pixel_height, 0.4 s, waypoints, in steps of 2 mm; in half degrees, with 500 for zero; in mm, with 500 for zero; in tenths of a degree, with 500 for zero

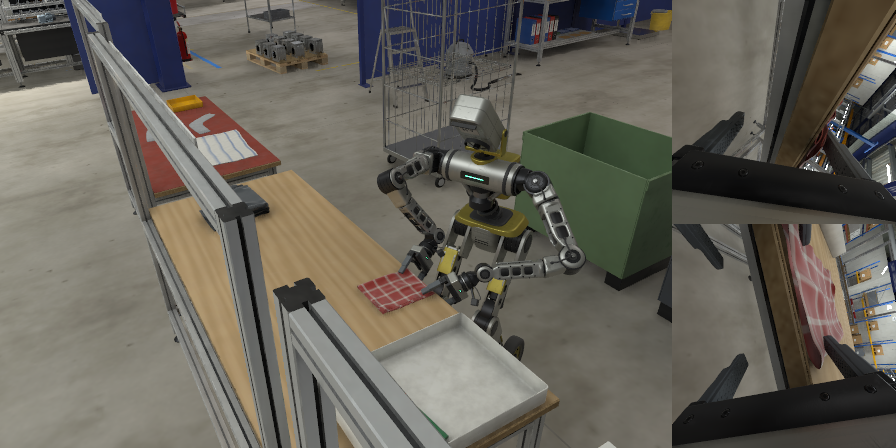R 201 1211 1604, -57 46 -68, -43 -87 -22, 105. L 267 1212 1478, -88 46 -8, -44 -87 -22, 106. Base. Camera 1977, -3 51 86, 100 6 0

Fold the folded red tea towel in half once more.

R415276382501500499499 L438296381501500499499 B500500500
